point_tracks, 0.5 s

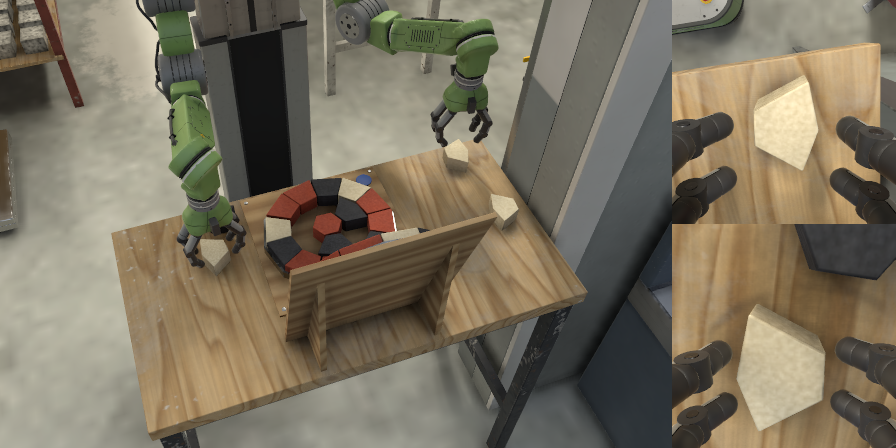R -249 51 1417, 0 64 77, 88 -36 30, 61, tips 18 -38 146, 18 38 146, -18 37 147, -18 -38 146. L 279 -204 1565, 0 64 77, 99 -13 10, 60, tips 18 38 147, 18 -38 147, -18 -38 146, -18 38 147. Base. Camera 1161, 0 -64 -77
0: (205.5, 210.1, 1.324)
1: (195.6, 255.4, 1.405)
2: (232.2, 240.7, 1.429)
3: (0.018, -0.038, 0.146)
4: (0.018, 0.038, 0.146)
5: (-0.018, 0.037, 0.147)
6: (-0.018, -0.038, 0.146)
10: (465.1, 91.8, 1.472)
11: (474.7, 131.1, 1.569)
12: (440.5, 135.3, 1.560)
13: (0.018, 0.038, 0.147)
14: (0.018, -0.038, 0.147)
15: (-0.018, -0.038, 0.146)
16: (-0.018, 0.038, 0.147)
base: (0.000, 0.000, 0.000)

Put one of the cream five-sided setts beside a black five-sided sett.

0: (205.3, 210.4, 1.326)
1: (197.9, 254.8, 1.408)
2: (229.8, 242.1, 1.429)
3: (0.018, -0.033, 0.146)
4: (0.018, 0.034, 0.146)
5: (-0.018, 0.032, 0.147)
6: (-0.018, -0.033, 0.146)
10: (465.1, 91.7, 1.472)
11: (474.7, 131.1, 1.569)
12: (440.5, 135.2, 1.560)
